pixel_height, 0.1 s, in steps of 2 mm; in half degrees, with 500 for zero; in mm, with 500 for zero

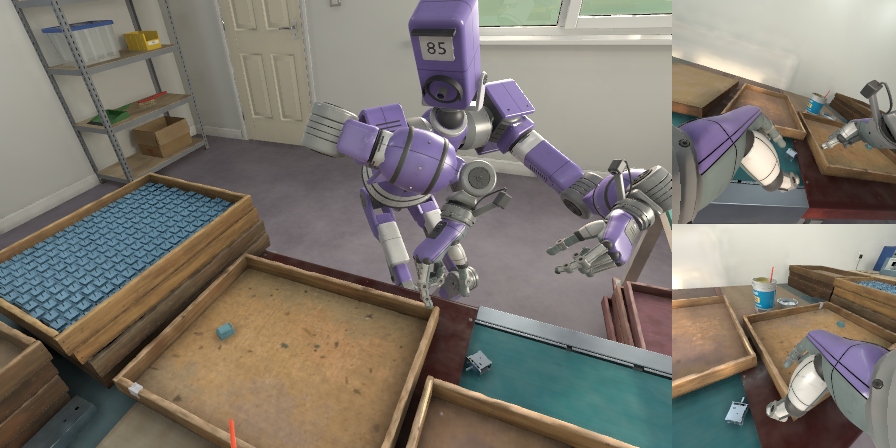R 164 522 509, 15 88 -45, -95 0 -31, 40, tips 15 9 125, 15 84 126, 6 44 74, -10 41 66. L 377 483 547, -80 59 14, 24 10 97, 29, tips 15 -16 124, 15 -77 126, 6 -44 74, -10 -40 66. Camera 1407, -4 56 83, 100 8 0

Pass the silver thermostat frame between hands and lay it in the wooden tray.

R458313427505495495499t500500500i500500500m500500500r500500500 L557266459497507498501t500500500i500500500m500500500r500500501
